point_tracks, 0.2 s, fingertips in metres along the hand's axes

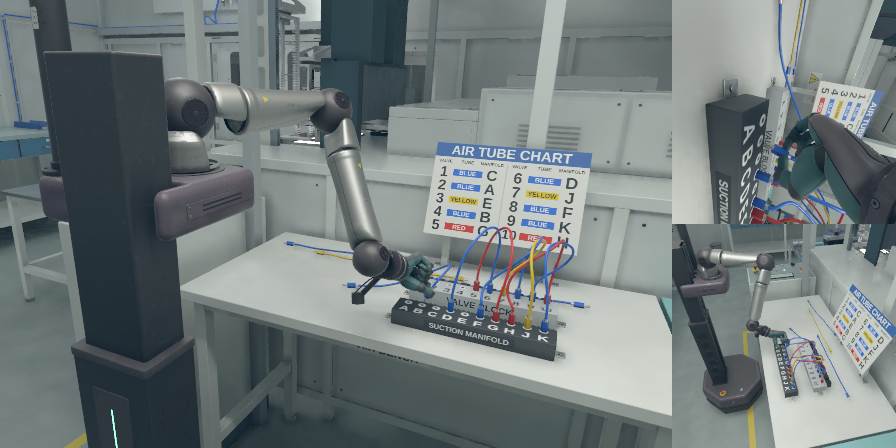R 236 163 1135, 83 54 16, 0 -29 96, 0, tips 18 35 106, 19 57 107, 7 45 63, -10 43 56, -22 41 51. Base. Camera 554, 2 -96 -29
0: (392.9, 264.7, 1.116)
1: (434.2, 292.7, 1.125)
2: (432.5, 289.0, 1.145)
3 thumb: (0.018, 0.035, 0.106)
4 index: (0.019, 0.057, 0.107)
5 middle: (0.007, 0.045, 0.063)
6 ring: (-0.010, 0.043, 0.056)
7 little: (-0.022, 0.041, 0.051)
base: (0.000, 0.000, 0.000)

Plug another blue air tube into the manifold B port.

0: (392.6, 268.4, 1.120)
1: (434.2, 295.7, 1.130)
2: (432.6, 292.1, 1.149)
3 thumb: (0.021, 0.057, 0.093)
4 index: (0.024, 0.036, 0.091)
6 ring: (-0.010, 0.043, 0.055)
7 little: (-0.021, 0.041, 0.051)
